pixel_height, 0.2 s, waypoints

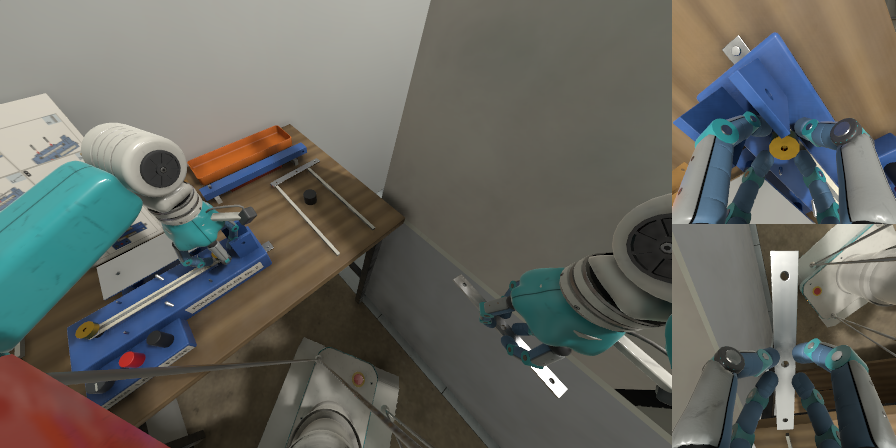R 233 328 62, 1 100 0, -96 1 27, 20, tips 0 -14 122, 19 0 123, 0 19 123, -16 0 123. L -222 378 200, -1 100 -1, 75 0 -66, 30, tips 0 21 123, 22 0 123, 0 -22 123, -22 0 124. Base. Head 20 55. Camera 454, 0 82 57, 100 0 0

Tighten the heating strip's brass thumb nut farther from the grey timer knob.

R507325126500500500485t500507496i487500494m500487494r513500494 L218252074500500500476t500494500i491500500m500508500r505500500 B500500500 E498500
